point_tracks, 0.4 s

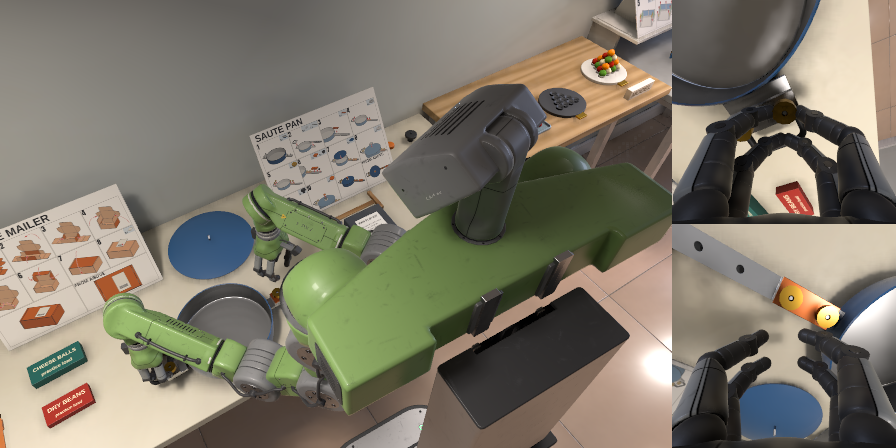R -161 116 1383, 3 64 77, -47 69 -55, 32, tips 18 -24 147, 18 24 146, -18 24 146, -18 -24 147. L -419 346 1241, 4 64 77, 14 76 -64, 18, tips 19 17 145, 18 -17 146, -18 -3 146, -18 6 145. Base. Camera 2041, -3 -64 -77
0: (269.2, 238.6, 1.291)
1: (280.2, 259.2, 1.397)
2: (269.8, 273.4, 1.368)
3: (0.018, -0.024, 0.147)
4: (0.018, 0.024, 0.146)
5: (-0.018, 0.024, 0.146)
6: (-0.018, -0.024, 0.147)
10: (144.4, 344.3, 1.148)
11: (160.0, 374.5, 1.229)
12: (161.1, 359.8, 1.253)
13: (0.019, 0.017, 0.145)
14: (0.018, -0.017, 0.146)
15: (-0.018, -0.003, 0.146)
16: (-0.018, 0.006, 0.145)
base: (0.000, 0.000, 0.000)

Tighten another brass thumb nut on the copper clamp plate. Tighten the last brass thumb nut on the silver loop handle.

0: (280.3, 246.2, 1.273)
1: (291.3, 266.9, 1.378)
2: (279.2, 280.6, 1.352)
6: (-0.018, -0.024, 0.146)
10: (144.9, 342.5, 1.150)
11: (159.5, 370.0, 1.235)
12: (162.1, 361.0, 1.249)
13: (0.018, -0.013, 0.129)
14: (0.018, 0.026, 0.118)
15: (-0.018, 0.038, 0.111)
16: (-0.018, -0.034, 0.113)
